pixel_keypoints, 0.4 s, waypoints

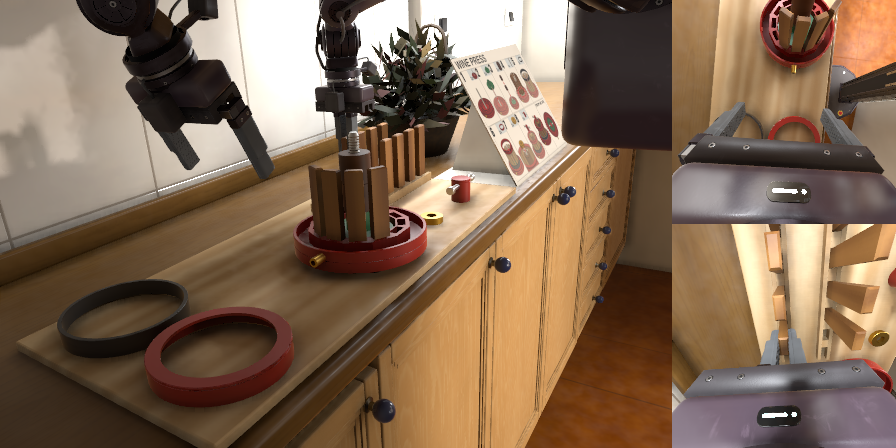R 24 -157 1114, 8 93 35, 82 14 -55, 11. L -130 -73 637, 32 68 66, 83 14 -54, 110. Base. Camera 360, -7 -93 -35

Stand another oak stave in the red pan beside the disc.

R505284496505374495515374498 L335273500 B500500500
